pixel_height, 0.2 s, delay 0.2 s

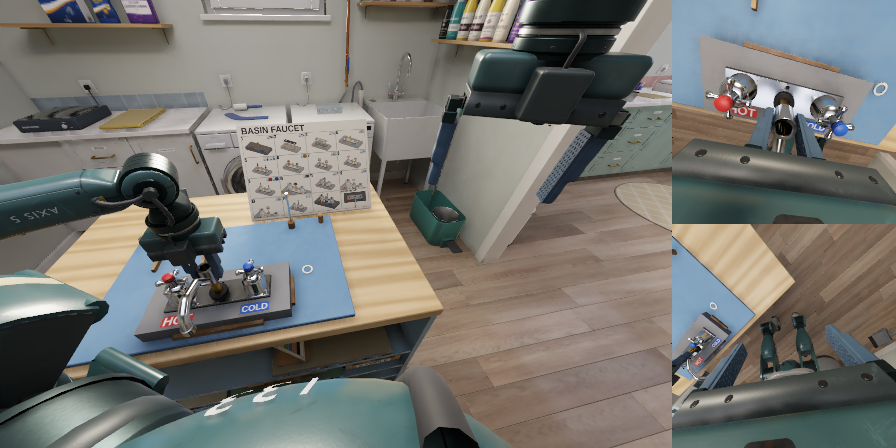R 180 135 232, 0 100 0, 94 0 -33, 110. L -255 366 273, 0 100 0, 98 0 20, 30. Base. Camera 493, 0 66 76, 100 0 0

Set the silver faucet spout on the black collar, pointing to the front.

R488180357 L213282091500500500490 B500500500
